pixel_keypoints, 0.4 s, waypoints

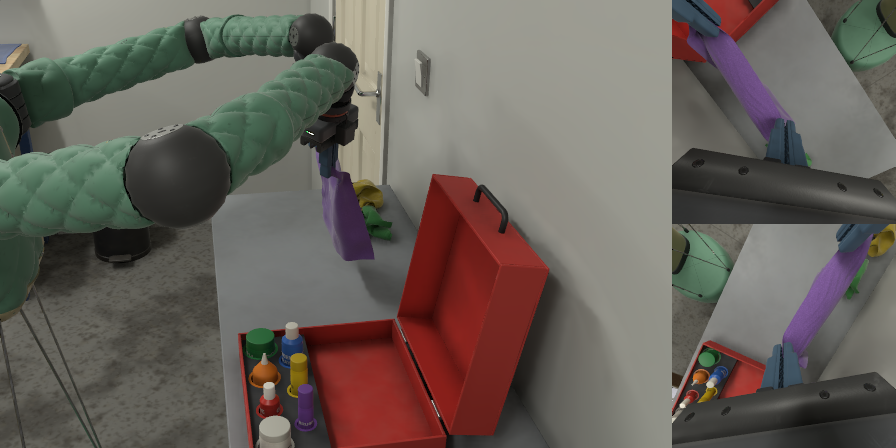R -15 -102 1415, -5 77 64, 61 -48 63, 2. L -42 -171 1553, 3 97 23, -77 -12 63, 2. Base. Camera 831, 1 -90 -45

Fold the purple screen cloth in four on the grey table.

R494335498485422499496415498 L477286501473374500485375501 B500500500
